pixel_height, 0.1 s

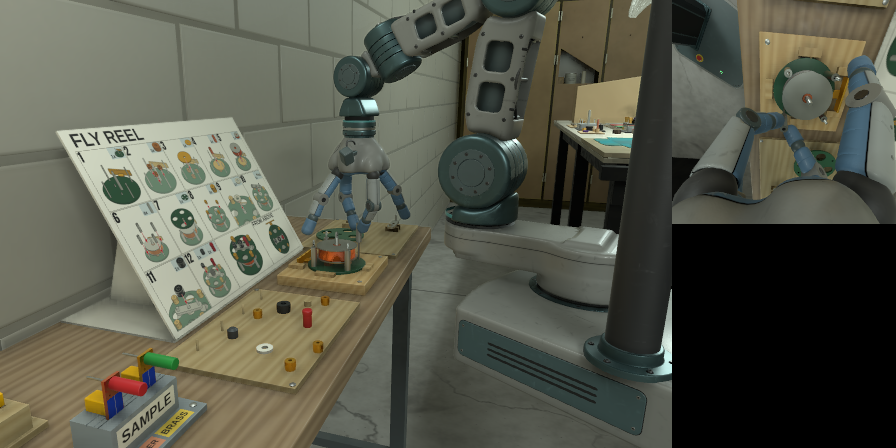R 41 229 905, 0 100 0, -50 0 86, 6, tips 0 -12 158, 106 0 151, 0 12 158, -107 0 150. Base. Camera 317, 0 25 97, 100 1 0

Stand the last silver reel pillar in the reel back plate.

R358233067500500500494t500505498i501500499m500491496r500500500 B500500500
